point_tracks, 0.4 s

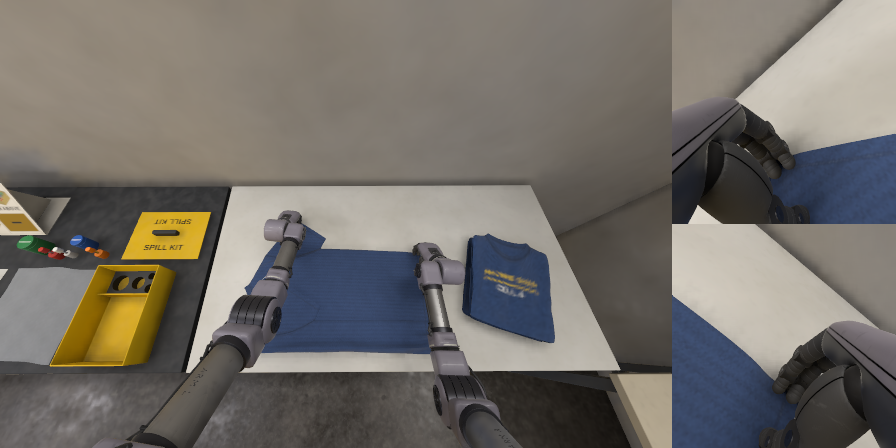R 329 141 904, 0 45 89, 0 -89 45, 32, tips 15 23 124, 23 70 125, 5 70 125, -13 71 122, -33 72 109. L -170 18 967, 0 45 90, -13 89 -44, 34, tips 15 -22 124, 23 -71 125, 5 -71 125, -13 -72 122, -33 -72 110. Base. Head 0 63. Camera 886, 0 -45 -89
0: (427.5, 247.4, 0.797)
1: (417.5, 264.1, 0.893)
2: (415.4, 251.8, 0.916)
3: (0.015, 0.023, 0.124)
4: (0.023, 0.070, 0.125)
5: (0.005, 0.070, 0.125)
6: (-0.013, 0.071, 0.122)
7: (-0.033, 0.072, 0.109)
10: (290.7, 213.7, 0.859)
11: (294.4, 232.8, 0.955)
12: (297.0, 221.6, 0.978)
13: (0.015, -0.022, 0.124)
14: (0.023, -0.071, 0.125)
15: (0.005, -0.071, 0.125)
16: (-0.013, -0.072, 0.122)
17: (-0.033, -0.072, 0.110)
base: (0.000, 0.000, 0.000)
head: (0.002, 1.101)

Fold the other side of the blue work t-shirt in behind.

0: (427.3, 248.1, 0.799)
1: (417.3, 264.1, 0.895)
2: (415.4, 253.1, 0.916)
3: (0.015, 0.027, 0.125)
4: (0.023, 0.067, 0.125)
5: (0.005, 0.067, 0.125)
6: (-0.013, 0.067, 0.122)
7: (-0.033, 0.068, 0.109)
10: (290.6, 214.3, 0.860)
11: (294.4, 232.9, 0.957)
12: (296.8, 222.6, 0.979)
13: (0.015, -0.026, 0.124)
14: (0.023, -0.068, 0.125)
15: (0.005, -0.069, 0.125)
16: (-0.013, -0.068, 0.122)
17: (-0.033, -0.069, 0.110)
